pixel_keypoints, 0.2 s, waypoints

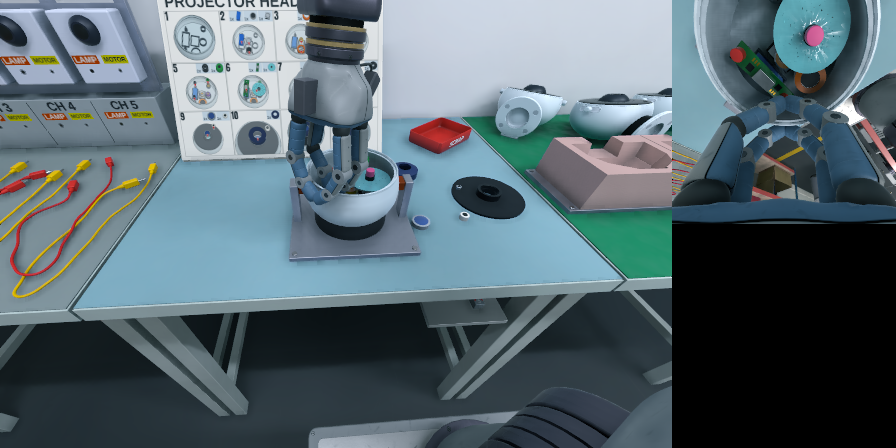R -16 -49 364, -9 80 59, 80 41 -43, 0, tips 19 -3 146, 18 7 147, -18 6 146, -18 -5 146. Base. Head -4 43. Camera 1071, 0 -73 -68

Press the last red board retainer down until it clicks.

R499277472477421493505438458t500477501i500521499m500523501r500476501 B500500500 E499500
